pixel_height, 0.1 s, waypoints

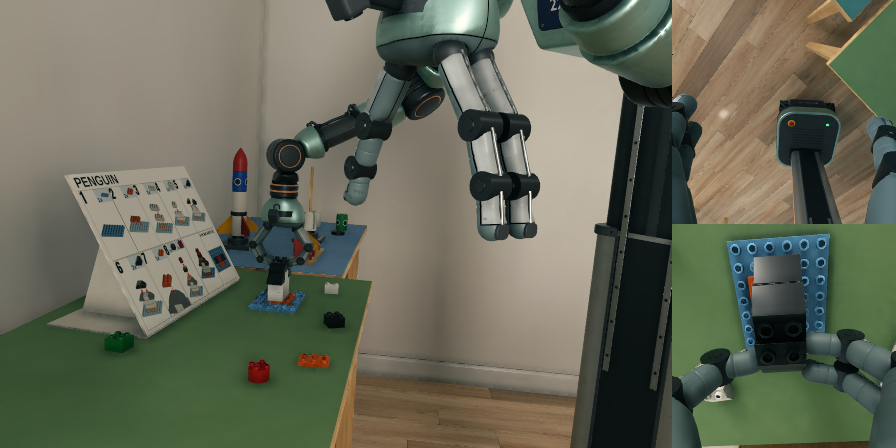R -102 273 1157, 0 100 0, -99 0 13, 26, tips 0 -23 129, 12 20 130, -12 20 130. L 58 35 367, 0 100 0, -53 0 85, 126, tips 0 75 145, 12 -74 147, -12 -74 147. Base. Camera 349, 1 15 99, 100 -6 0

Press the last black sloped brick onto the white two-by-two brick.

R280267073500500500486t500513494i500489495m500489495 L420196315 B501499500
